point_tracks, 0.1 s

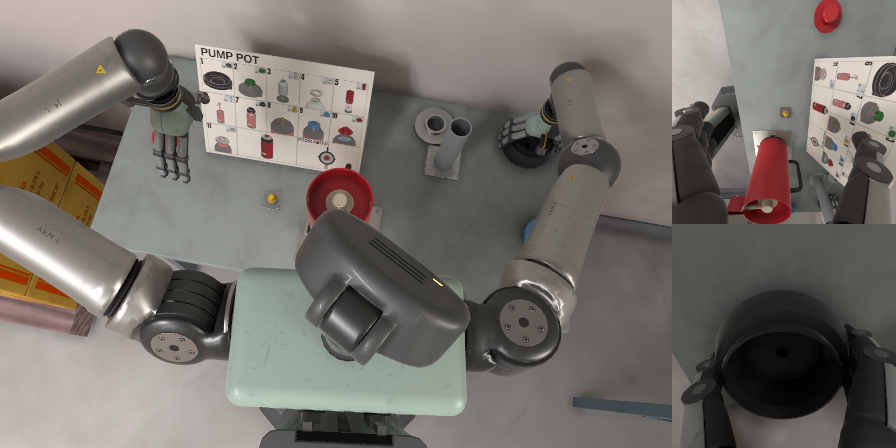R 521 -221 1334, -2 29 96, -98 -21 5, 126, tips 0 -78 143, 23 69 147, 0 73 145, -23 69 147. L -292 -174 986, 0 29 96, 26 -92 28, 126, tips 0 87 137, 23 -86 139, 0 -86 139, -23 -86 139. Base. Camera 1225, 0 -30 -95
0: (546.2, 119.7, 1.219)
1: (554.1, 147.1, 1.330)
2: (500.5, 136.1, 1.337)
3: (0.000, -0.078, 0.143)
4: (0.023, 0.069, 0.147)
5: (0.000, 0.073, 0.145)
6: (-0.023, 0.069, 0.147)
10: (170.3, 105.2, 0.871)
11: (201.7, 104.8, 1.007)
12: (176.6, 168.6, 0.966)
13: (0.000, 0.087, 0.137)
14: (0.023, -0.086, 0.139)
15: (0.000, -0.086, 0.139)
16: (-0.023, -0.086, 0.139)
base: (0.000, 0.000, 0.000)

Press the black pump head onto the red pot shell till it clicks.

0: (547.1, 119.0, 1.215)
1: (553.4, 146.2, 1.327)
2: (502.6, 135.8, 1.333)
3: (0.000, -0.036, 0.152)
4: (0.023, 0.044, 0.150)
5: (0.000, 0.046, 0.150)
6: (-0.023, 0.048, 0.150)
10: (170.3, 105.2, 0.871)
11: (201.8, 104.8, 1.007)
12: (176.7, 168.6, 0.966)
14: (0.023, -0.087, 0.139)
16: (-0.023, -0.087, 0.139)
